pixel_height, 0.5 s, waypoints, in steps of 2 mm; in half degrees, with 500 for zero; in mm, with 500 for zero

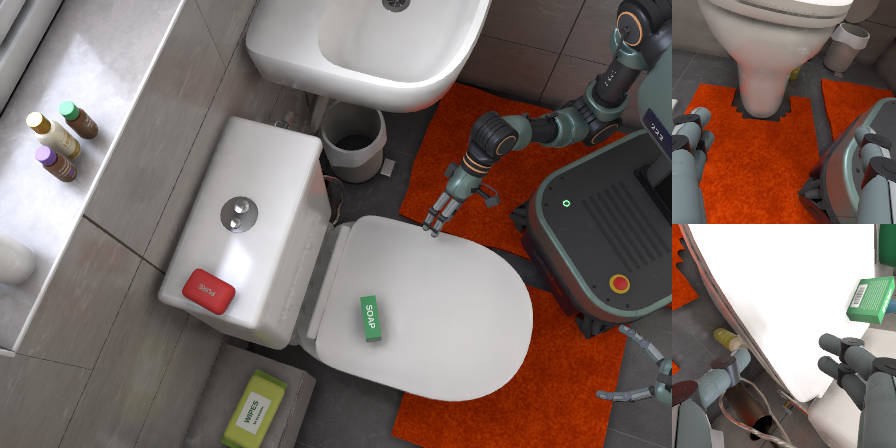R 130 1319 438, -41 76 -51, -52 -65 -55, 63, tips 0 -40 146, 12 39 147, -12 39 147. L 497 1423 143, -75 53 39, 36 -16 92, 126, tips 0 75 145, 12 -74 147, -12 -74 147. Camera 1809, -7 95 31, 100 7 0

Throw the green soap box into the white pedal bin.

R425239253466525491503t500498500i500501500m500501500 L615362193500500500500
